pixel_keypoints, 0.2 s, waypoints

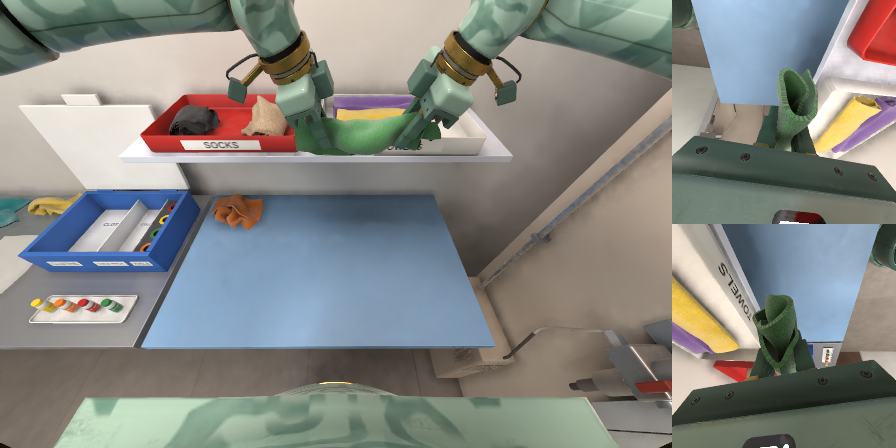R 120 -164 414, -37 42 82, 0 89 -46, 23. L -19 -160 411, 34 44 83, 0 -89 46, 18. Base. Head 0 50. Camera 1474, 0 -64 -77

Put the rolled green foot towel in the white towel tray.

R615272504562357499565378504 L457271505489360501489378507 B519476500 E500497
